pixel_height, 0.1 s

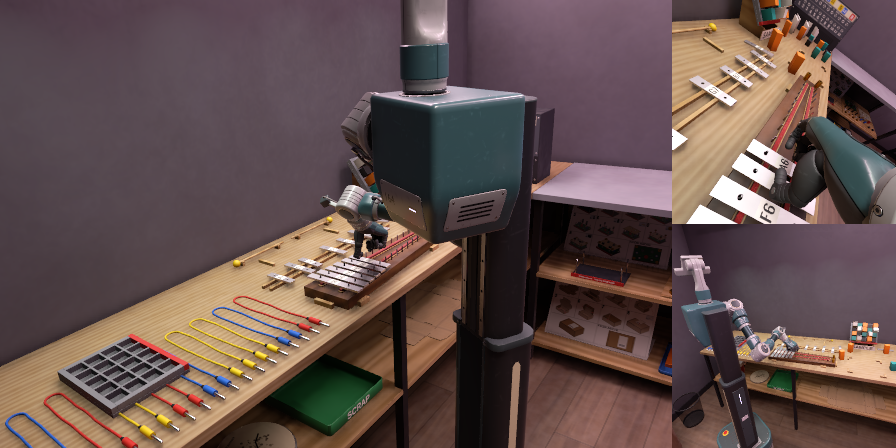R 46 608 1410, -11 99 6, 60 1 80, 18, tips 17 24 106, 17 70 108, 6 43 74, -10 41 63, -21 39 59. Base. Camera 670, -2 34 94, 100 6 0

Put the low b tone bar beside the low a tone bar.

R354251074499498498500t500500500i500500500m500500501r500500501l500500501 B500500500
